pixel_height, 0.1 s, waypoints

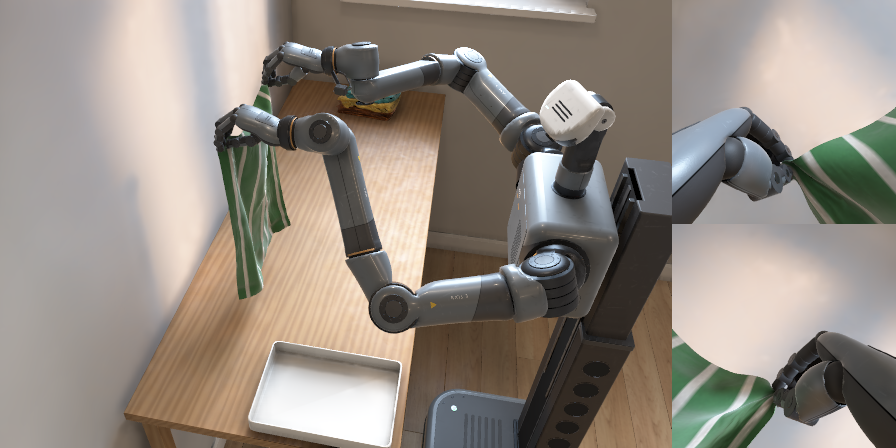R -145 681 1269, -67 72 17, -71 -69 9, 0, tips 18 45 121, 24 57 125, 6 55 125, -13 49 121. L -209 682 1018, -68 72 16, 67 69 -26, 0, tips 15 -45 121, 24 -54 124, 6 -55 123, -13 -51 121. Base. Camera 1208, 1 66 75, 100 -1 0

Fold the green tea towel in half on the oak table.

R253078523500498503501t504526485i498478490m500489495r500500500 L211140523501498502500t506473485i498517492m500508496r500500500 B500500500
